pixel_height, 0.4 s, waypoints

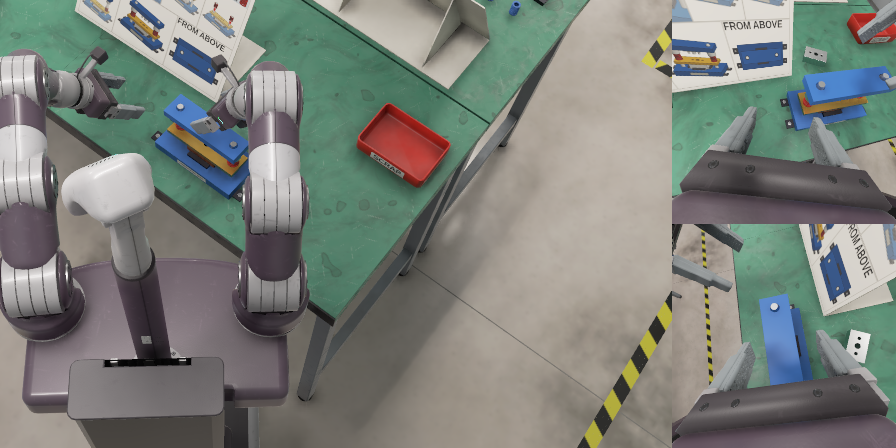R -77 1620 1035, -45 83 34, 60 0 80, 86. L -258 1646 1075, 60 69 40, 55 1 -83, 74. Base. Camera 1802, 10 89 44, 99 -11 0

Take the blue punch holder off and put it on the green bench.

R201124120501499500500 L126096156 B500500500
